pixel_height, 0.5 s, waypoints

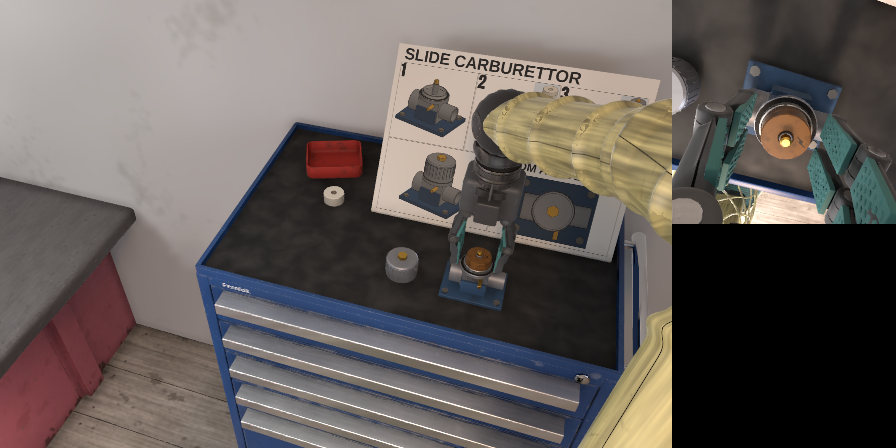R 213 680 678, -1 100 0, 94 1 -33, 54. Base. Camera 762, -1 68 74, 100 1 0

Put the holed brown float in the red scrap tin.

R479250081500500500477 B500500500
